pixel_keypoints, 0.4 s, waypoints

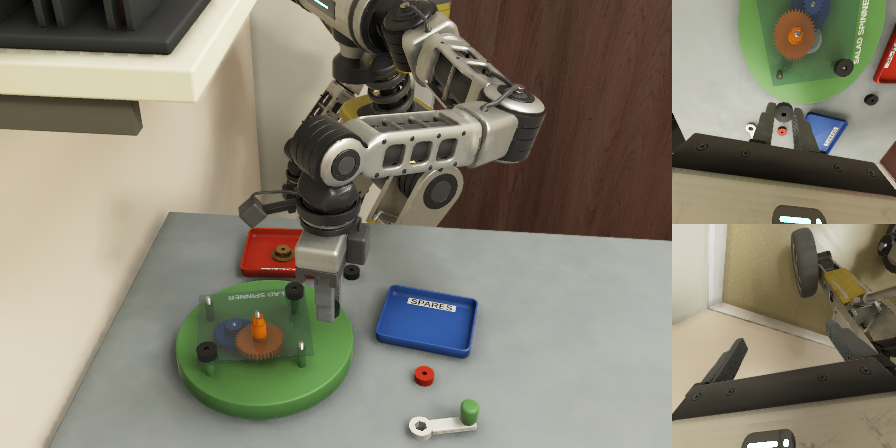R -93 -11 1873, 0 82 58, 45 52 -73, 110. L -8 94 844, 0 81 58, 24 -57 79, 24. Base. Camera 1532, 0 -82 -58

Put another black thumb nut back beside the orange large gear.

L461499494462612483463629505 B500500500
